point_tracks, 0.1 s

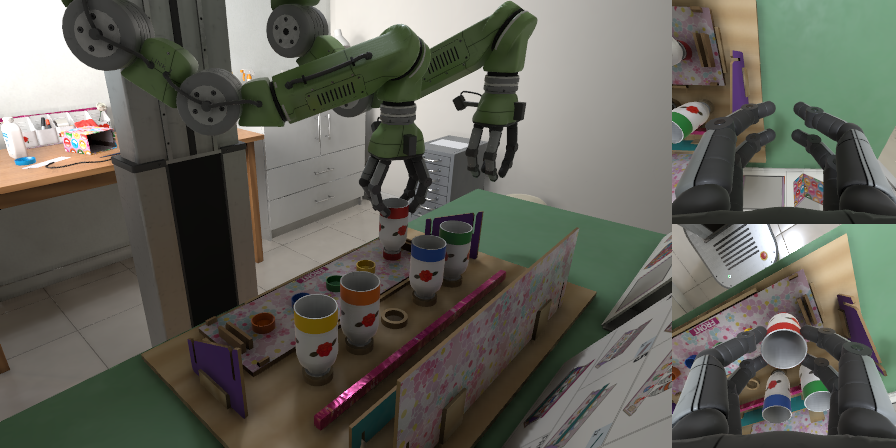R 106 -36 812, 2 92 40, 93 -16 33, 36, tips 19 -26 146, 18 26 146, -18 26 146, -18 -26 146. L 302 -105 880, 1 92 40, 70 -29 65, 19, tips 18 18 146, 18 -17 146, -18 -18 146, -18 17 146. Base. Camera 1257, -1 -92 -40
0: (396.0, 137.6, 0.764)
1: (379.7, 205.6, 0.803)
2: (406.9, 201.1, 0.822)
3: (0.019, -0.026, 0.146)
4: (0.018, 0.026, 0.146)
5: (-0.018, 0.026, 0.146)
6: (-0.018, -0.026, 0.146)
10: (496.9, 107.0, 0.832)
11: (493.3, 167.3, 0.893)
12: (483.8, 171.5, 0.867)
13: (0.018, 0.018, 0.146)
14: (0.018, -0.017, 0.146)
15: (-0.018, -0.018, 0.146)
16: (-0.018, 0.017, 0.146)
base: (0.000, 0.000, 0.000)

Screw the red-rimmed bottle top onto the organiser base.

0: (396.5, 138.0, 0.764)
1: (379.1, 203.2, 0.815)
2: (407.9, 203.9, 0.810)
3: (0.018, -0.025, 0.146)
4: (0.018, 0.024, 0.146)
5: (-0.018, 0.024, 0.146)
6: (-0.018, -0.023, 0.146)
10: (497.0, 107.1, 0.832)
11: (493.4, 167.4, 0.893)
12: (483.9, 171.6, 0.867)
14: (0.018, -0.018, 0.146)
16: (-0.018, 0.018, 0.146)
